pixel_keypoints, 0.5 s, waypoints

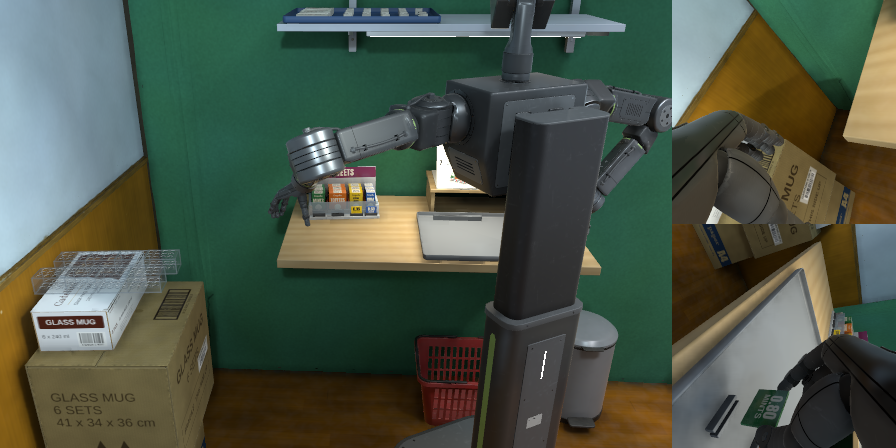R 579 37 1763, 3 57 82, -100 -3 6, 20, tips 13 16 104, 13 61 105, 5 37 55, -8 34 50, -18 34 46. L -111 -16 1582, 0 92 40, 76 26 -59, 81, tips 13 10 103, 18 -89 104, 3 -90 105, -11 -90 102, -24 -88 86. Base. Camera 802, 0 -92 -40

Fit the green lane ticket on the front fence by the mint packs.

R704481499698517500689516499t500506499i501494499m500499501r500500500l500500500 L451427501468500501440485501 B538607498
